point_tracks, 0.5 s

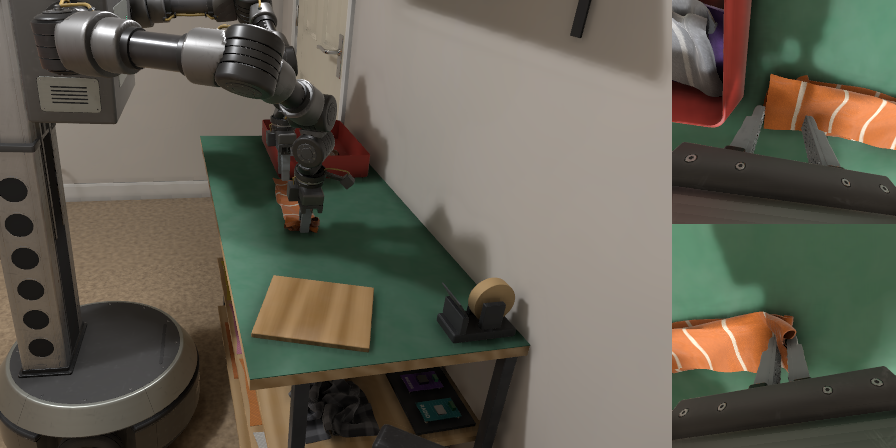R -74 2 1320, -13 79 60, 22 61 -76, 10. L -140 -138 1531, -4 91 41, 24 40 -88, 48. Base. Camera 608, 8 -89 -44
0: (308.3, 180.4, 1.248)
1: (301.8, 219.9, 1.331)
2: (304.1, 227.7, 1.309)
10: (282.9, 127.6, 1.482)
11: (284.9, 175.7, 1.501)
12: (280.8, 167.4, 1.561)
base: (0.000, 0.000, 0.000)

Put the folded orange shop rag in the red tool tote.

0: (308.3, 180.4, 1.248)
1: (301.8, 220.2, 1.330)
2: (304.0, 227.5, 1.309)
10: (283.0, 132.1, 1.490)
11: (285.1, 180.2, 1.507)
12: (280.8, 171.2, 1.571)
